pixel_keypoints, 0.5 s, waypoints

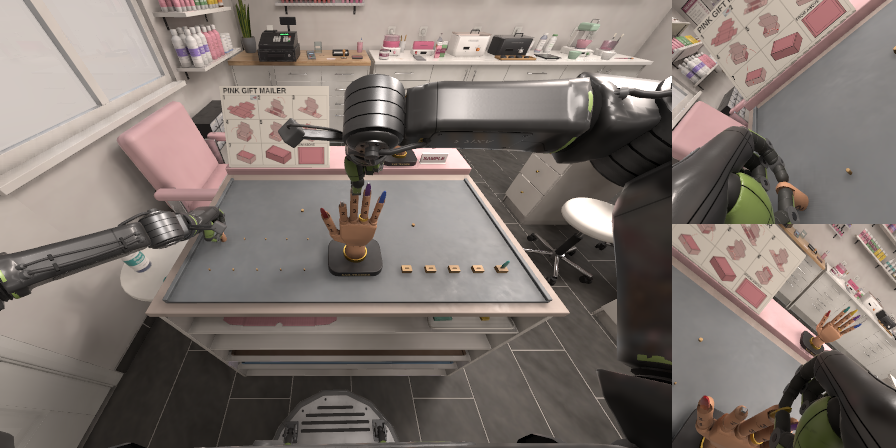R 42 -76 466, 5 63 77, 5 -78 63, 0, tips 18 37 107, 20 51 107, 6 45 63, -10 43 56, -22 42 51. L -349 26 681, -1 53 85, 3 85 -53, 0, tips 18 -35 106, 20 -55 108, 6 -43 66, -10 -40 59, -21 -40 53. Base. Head -1 46. Camera 543, 0 -70 -72

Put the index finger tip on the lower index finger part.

R520361495519449491519436500t500494501i500505500m500500500r500500500l501499500 L360456439380503444383490452t501497498i500504498m500499497r499498498l500499499 B500500500 E499500
